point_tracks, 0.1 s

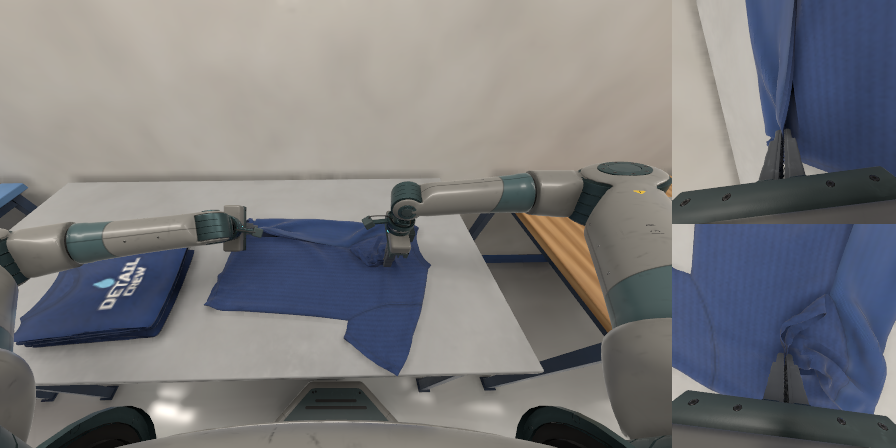R 163 119 709, 0 67 75, 4 -75 67, 3. L -289 18 783, 0 4 100, 1 100 -4, 3. Base. Head 0 48. Camera 1433, 0 -67 -75
0: (393.9, 237.2, 0.619)
1: (386.8, 263.8, 0.701)
2: (386.0, 257.6, 0.716)
10: (237.5, 227.5, 0.664)
11: (252.4, 231.5, 0.783)
12: (252.4, 224.8, 0.784)
base: (0.000, 0.000, 0.000)
head: (-0.001, 0.838)

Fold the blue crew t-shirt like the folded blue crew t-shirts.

0: (394.6, 227.5, 0.602)
1: (387.5, 255.0, 0.686)
2: (386.6, 248.6, 0.701)
10: (236.8, 222.9, 0.660)
11: (251.8, 228.9, 0.779)
12: (251.9, 222.1, 0.780)
head: (-0.001, 0.835)
